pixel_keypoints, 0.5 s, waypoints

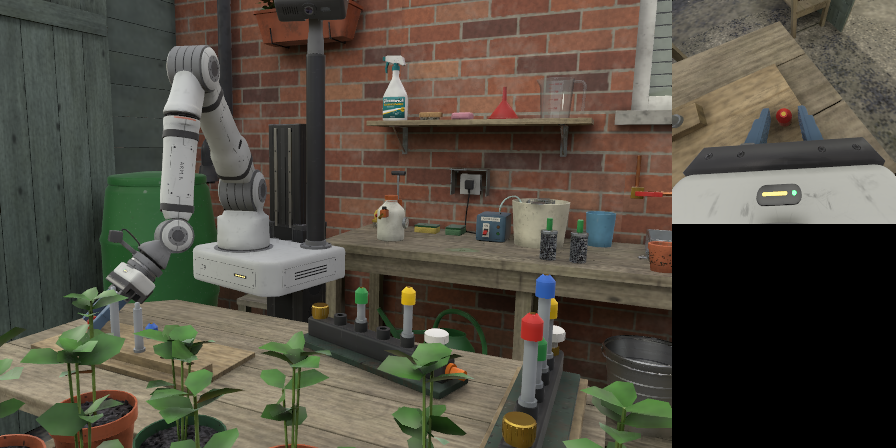R -470 187 1060, -59 73 -35, -62 -13 77, 39. Camera 373, 1 -99 -15

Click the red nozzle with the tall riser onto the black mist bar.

R303572500261644514258640486
